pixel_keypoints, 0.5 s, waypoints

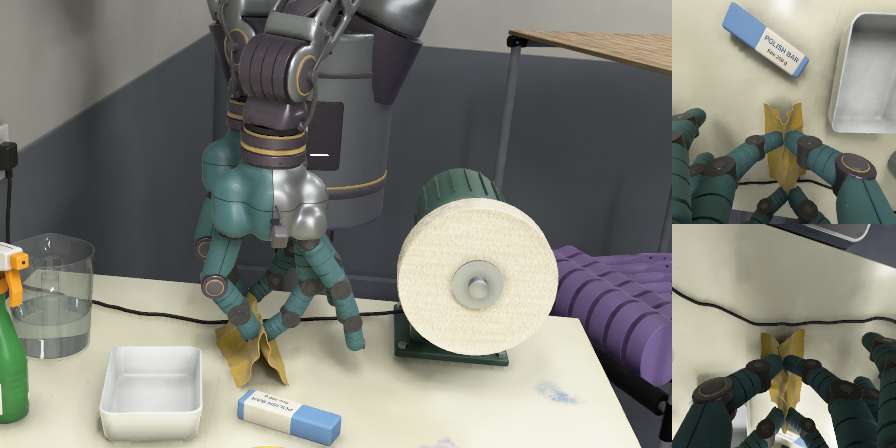R -129 89 1313, -7 96 27, 97 0 23, 0, tips 0 -16 232, 37 124 232, 0 10 235, -37 124 232. L -102 133 1203, -9 92 37, -98 -2 -20, 0, tips 0 16 231, 37 -124 232, 0 -12 234, -37 -125 232. Camera 1406, 8 -94 -33

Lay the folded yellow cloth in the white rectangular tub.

R403410467388534458402535458t500523489i500500500m500465481r500501500 L408459464396591455411592454t500479490i500500500m500533483r500500500
